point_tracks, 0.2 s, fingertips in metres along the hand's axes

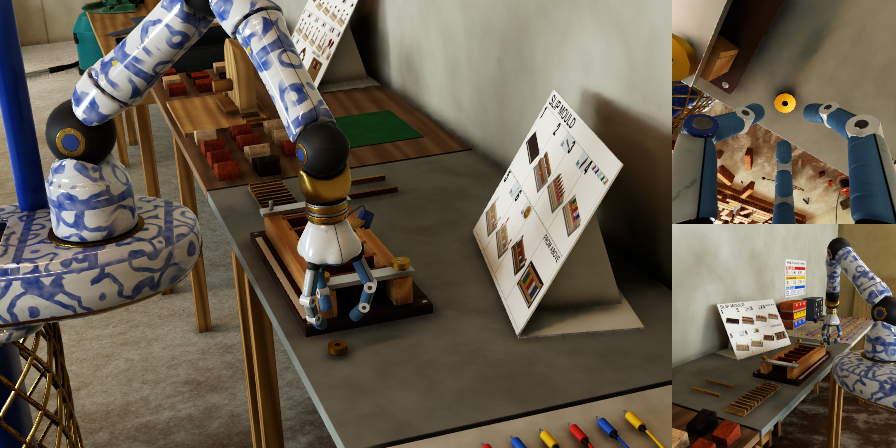R -3 129 1590, 6 92 38, 39 33 -86, 45, tips 0 -31 147, 26 16 146, -26 15 146. Base. Camera 1638, -7 -93 -37
0: (327.7, 235.4, 1.545)
1: (324.4, 301.6, 1.618)
2: (341.5, 319.3, 1.562)
3 thumb: (0.000, -0.031, 0.147)
4 index: (0.026, 0.016, 0.146)
5 middle: (-0.026, 0.015, 0.146)
base: (0.000, 0.000, 0.000)

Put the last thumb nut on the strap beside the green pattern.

0: (327.2, 240.0, 1.548)
1: (324.1, 306.0, 1.621)
2: (341.2, 323.6, 1.565)
3 thumb: (0.000, -0.031, 0.146)
4 index: (0.027, 0.016, 0.147)
5 middle: (-0.026, 0.015, 0.147)
